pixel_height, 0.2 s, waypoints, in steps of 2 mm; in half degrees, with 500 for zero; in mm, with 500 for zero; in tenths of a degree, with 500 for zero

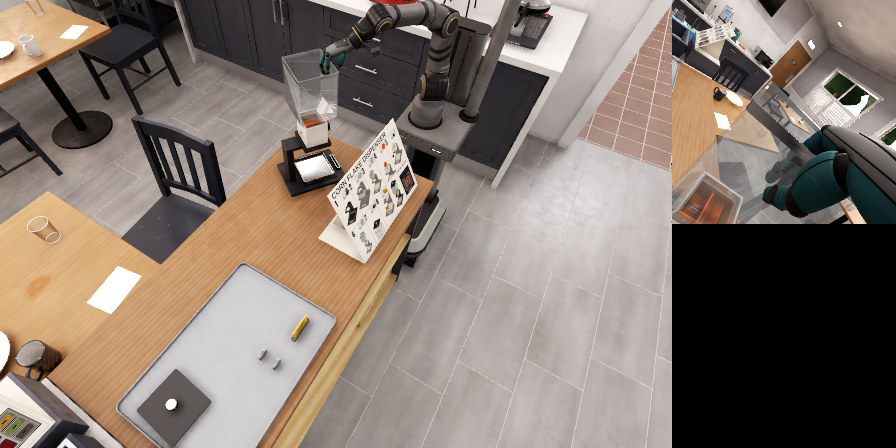R -15 686 1058, -30 95 -12, -91 -32 -25, 2, tips 13 29 104, 20 43 106, 5 43 105. Base. Camera 1991, 1 82 57, 100 -2 0

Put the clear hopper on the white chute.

R327073653500499499498t500501500
